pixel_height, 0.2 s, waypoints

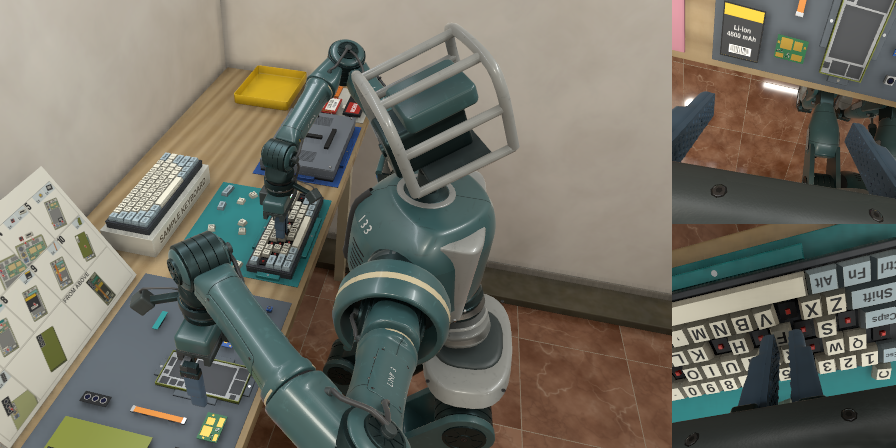R -92 838 985, 0 100 0, -22 0 -97, 10. L -149 683 495, 0 100 0, 22 0 98, 110. Base. Camera 887, 3 64 77, 100 -4 0

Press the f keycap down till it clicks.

R274232053499502500514 L215363205 B500500500
